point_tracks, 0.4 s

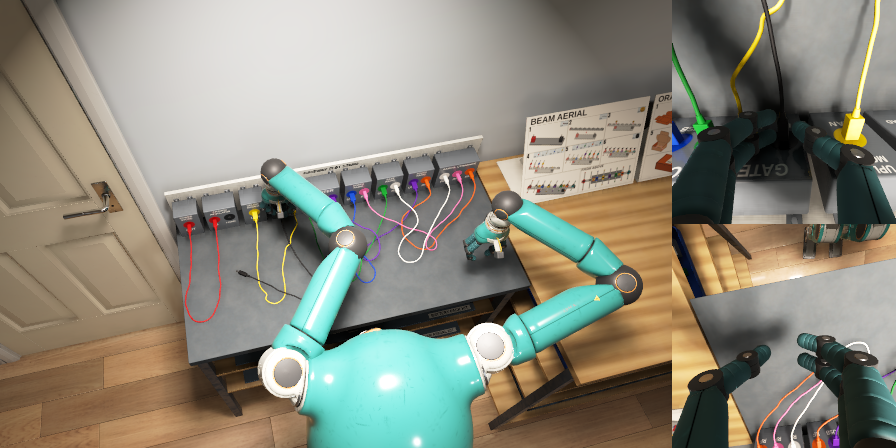R 405 80 1419, -3 53 85, -99 8 -9, 27, tips 0 -22 145, 12 22 147, -12 22 147. L -175 -39 1560, -4 42 90, -99 11 -10, 15, tips 0 17 145, 12 -16 147, -12 -15 147. Base. Camera 1384, 2 -53 -85
0: (492.2, 229.3, 1.317)
1: (487.6, 251.0, 1.421)
2: (471.4, 252.4, 1.417)
3: (0.000, -0.022, 0.145)
4: (0.012, 0.022, 0.147)
5: (-0.012, 0.022, 0.147)
10: (275.8, 191.5, 1.451)
11: (272.5, 210.8, 1.558)
12: (284.0, 209.6, 1.561)
13: (0.000, 0.017, 0.145)
14: (0.012, -0.016, 0.147)
15: (-0.012, -0.015, 0.147)
base: (0.000, 0.000, 0.000)

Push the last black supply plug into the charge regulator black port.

0: (492.3, 229.3, 1.317)
1: (487.8, 251.0, 1.421)
2: (471.4, 252.4, 1.416)
3: (0.000, -0.023, 0.145)
4: (0.012, 0.021, 0.147)
10: (271.3, 193.4, 1.394)
11: (267.4, 214.0, 1.499)
12: (280.5, 211.3, 1.505)
13: (0.000, 0.019, 0.146)
14: (0.012, -0.018, 0.147)
15: (-0.012, -0.018, 0.147)
